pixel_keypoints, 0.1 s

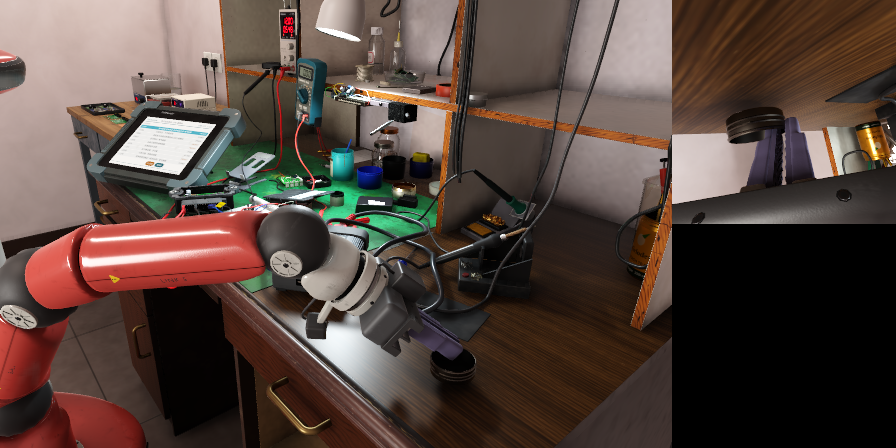R 131 141 570, 79 55 28, -5 -39 92, 5. Camera 1147, 0 -92 -39

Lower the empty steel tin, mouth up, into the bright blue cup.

R532570480614658485609644478
